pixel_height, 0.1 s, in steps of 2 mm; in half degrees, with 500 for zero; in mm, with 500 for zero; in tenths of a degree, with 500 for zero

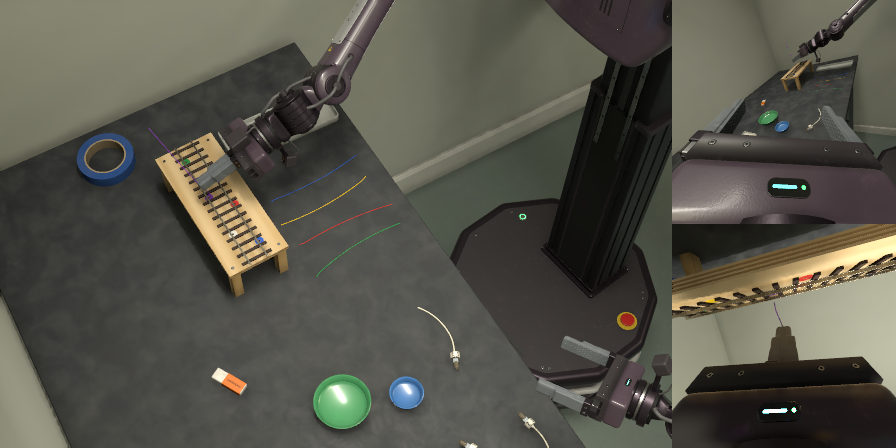R -279 1608 1091, -81 33 -49, 48 -13 -87, 0. L 303 1539 692, -87 7 48, 47 41 78, 110. Base. Camera 2604, -2 85 53, 100 3 0

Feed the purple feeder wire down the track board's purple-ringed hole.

R205182495493500511500 L557364532500500500500 B500500500
